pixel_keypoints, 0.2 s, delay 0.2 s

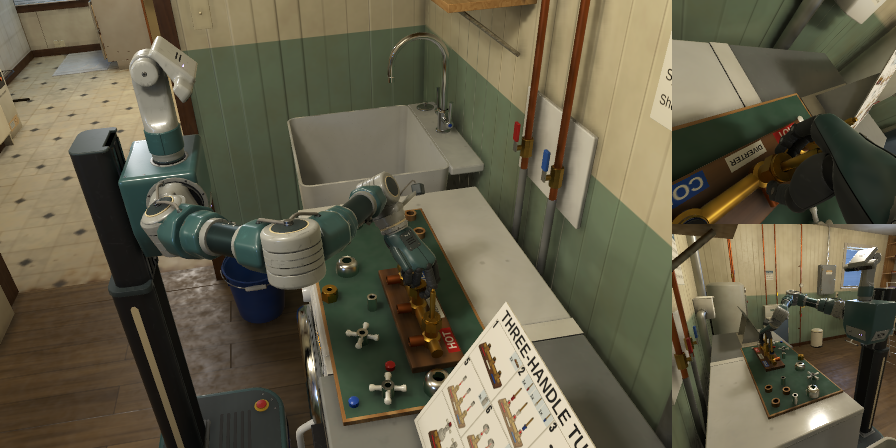R 176 132 1234, 6 83 56, 64 40 -66, 31, tips 15 22 125, 24 69 125, 6 68 125, -10 41 57, -22 42 52. Base. Camera 903, -6 -83 -55

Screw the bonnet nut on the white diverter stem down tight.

R582523500582583497579599502t501518496i499495499m500493497r499501500l500500500 B500500500
